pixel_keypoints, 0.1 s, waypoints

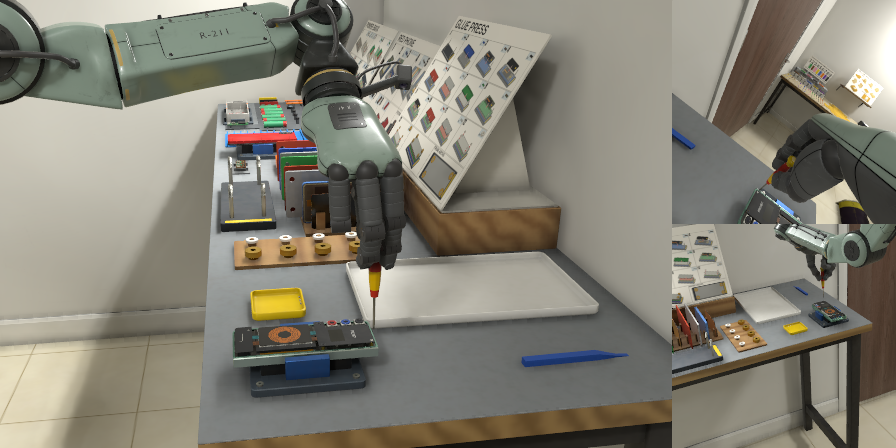R 39 28 725, 6 97 24, 21 22 -95, 1, tips 21 45 148, 31 67 151, 8 63 149, -13 51 70. Base. Camera 425, 0 -94 -35

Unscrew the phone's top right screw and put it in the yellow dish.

R539367503538533497537539503t501505499i499494498m500500500r500500500 B501500500
